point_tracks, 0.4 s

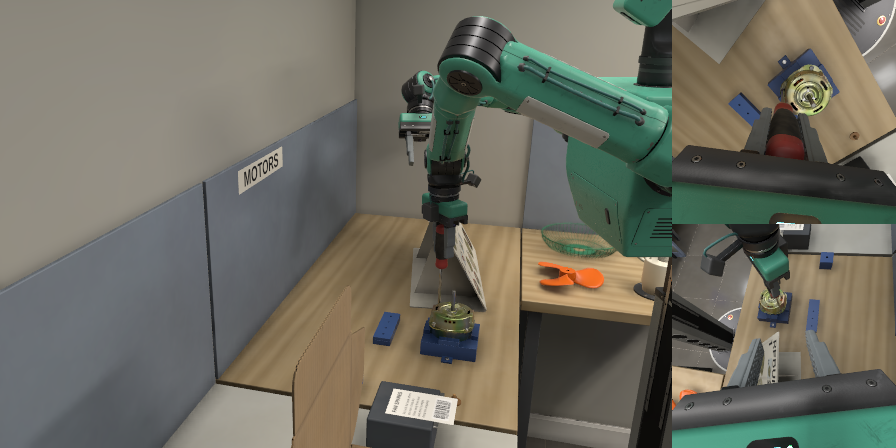R 214 -156 1537, 0 92 -40, -100 -1 -1, 50. L 240 57 1408, 5 94 34, 42 29 -86, 29. Base. Camera 1563, 0 -95 -32
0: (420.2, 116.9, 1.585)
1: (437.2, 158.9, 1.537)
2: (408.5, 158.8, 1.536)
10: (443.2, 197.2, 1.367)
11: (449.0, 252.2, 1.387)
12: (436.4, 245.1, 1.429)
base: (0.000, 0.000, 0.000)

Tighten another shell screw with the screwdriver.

0: (420.2, 117.0, 1.585)
1: (437.1, 159.0, 1.537)
2: (408.4, 158.8, 1.536)
10: (442.7, 200.0, 1.369)
11: (445.1, 252.7, 1.401)
12: (439.7, 249.8, 1.418)
